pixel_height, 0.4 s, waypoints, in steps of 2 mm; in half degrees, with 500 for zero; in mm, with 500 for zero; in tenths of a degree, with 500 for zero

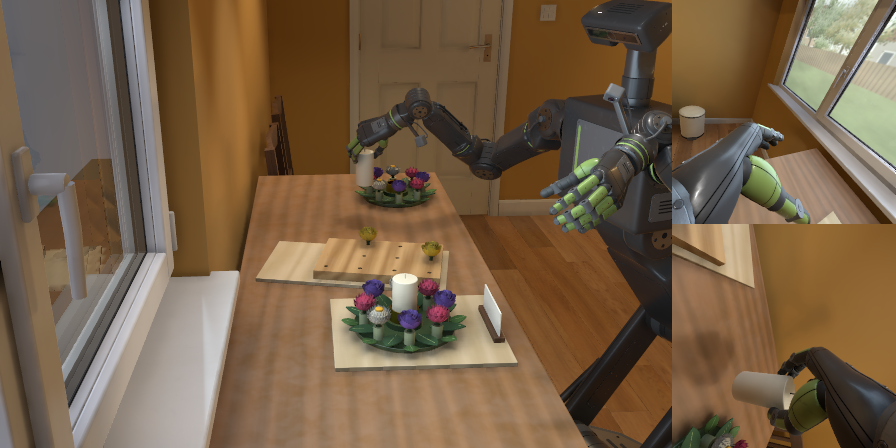R 76 564 1987, -21 77 60, -94 0 -33, 44, tips 15 18 124, 24 77 125, 7 77 125, -10 43 56, -22 41 51. L 344 396 1119, -84 53 7, 12 6 99, 96, tips 15 12 123, 21 -106 124, 4 -106 125, -13 -107 122, -28 -104 102. Base. Camera 1585, 0 36 93, 100 1 0

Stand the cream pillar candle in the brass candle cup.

R390143510500507500485t501515497i499491498m499493499r500500500l501499500 L552201594500500500500
